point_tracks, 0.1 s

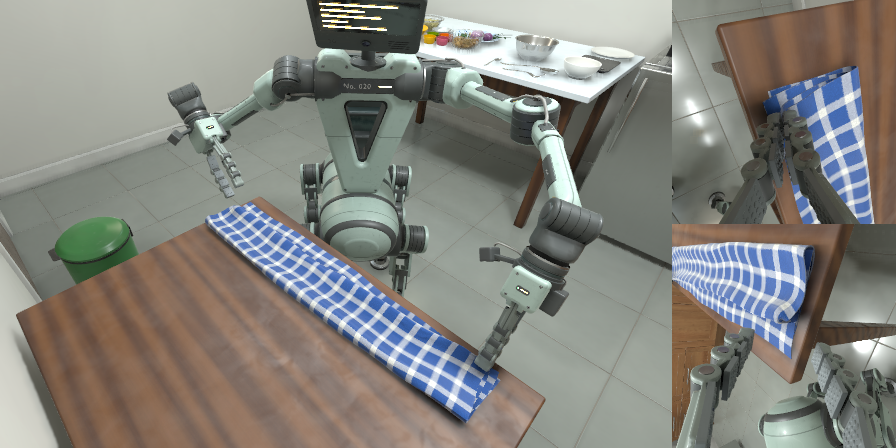R -252 -94 940, 47 88 -1, -51 28 81, 61. L 242 212 619, -34 88 32, -64 3 -77, 2. Camera 1339, 2 -77 -63
0: (207.7, 140.5, 0.941)
1: (235.8, 178.1, 0.907)
2: (225.9, 190.1, 0.973)
10: (524.0, 293.7, 0.581)
11: (484.2, 358.0, 0.611)
12: (488.8, 353.9, 0.627)

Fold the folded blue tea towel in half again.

0: (201.7, 147.3, 0.925)
1: (229.3, 188.7, 0.911)
2: (223.8, 194.6, 0.952)
10: (524.2, 293.8, 0.581)
11: (484.6, 357.8, 0.611)
12: (488.8, 354.1, 0.627)
